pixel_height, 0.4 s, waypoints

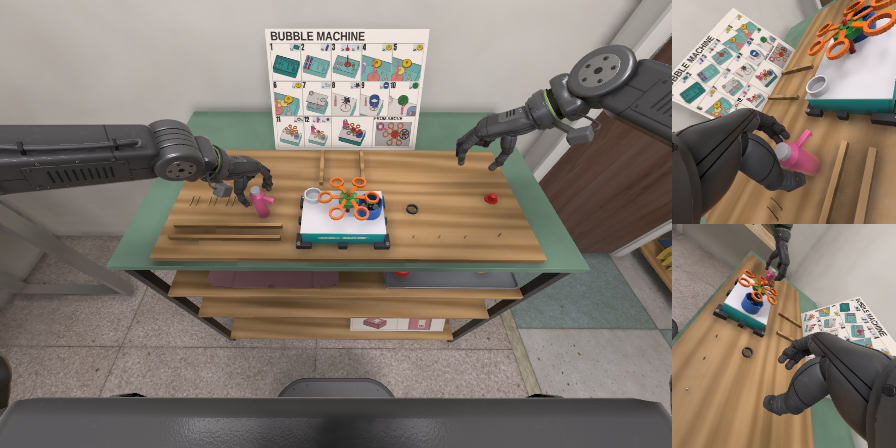R 288 361 411, -1 100 0, -93 -1 37, 46, tips 13 10 104, 20 69 105, 5 69 106, -8 34 56, -18 34 49. L -176 434 390, 1 100 0, -58 0 -82, 48, tips 13 -9 105, 20 -69 106, 6 -69 105, -8 -33 55, -18 -33 50. Base. Head 0 54. Camera 522, 0 82 58, 100 0 0

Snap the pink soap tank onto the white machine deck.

R477161161500500500501t500500500i500500500m500500500r500500500l500500500 L255193086500500500489t500494500i500506500m500506500r500500500l500500500 B500500500
